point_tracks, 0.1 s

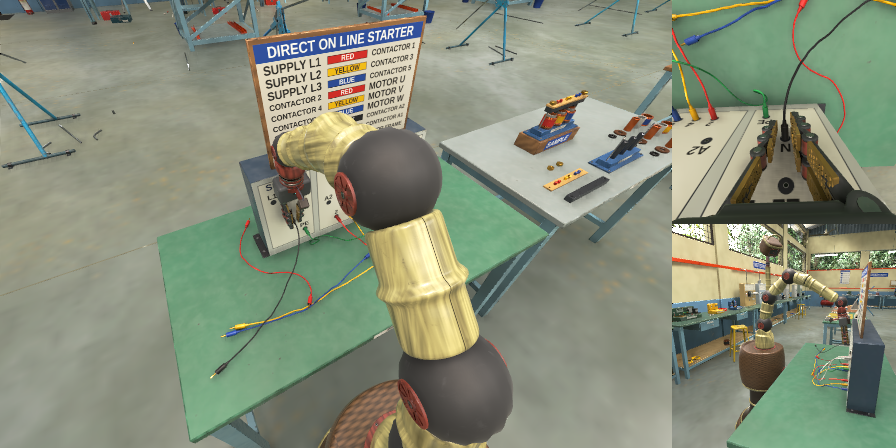R -131 -18 895, -9 56 82, -87 35 -33, 21. Base. Head -25 46. Camera 803, 0 -69 -72
0: (291.5, 192.4, 0.796)
1: (299.0, 215.0, 0.901)
2: (287.0, 219.6, 0.888)
base: (0.000, 0.000, 0.000)
head: (-0.443, 0.803)

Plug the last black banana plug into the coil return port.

0: (291.7, 191.8, 0.790)
1: (299.2, 214.7, 0.896)
2: (287.1, 219.3, 0.882)
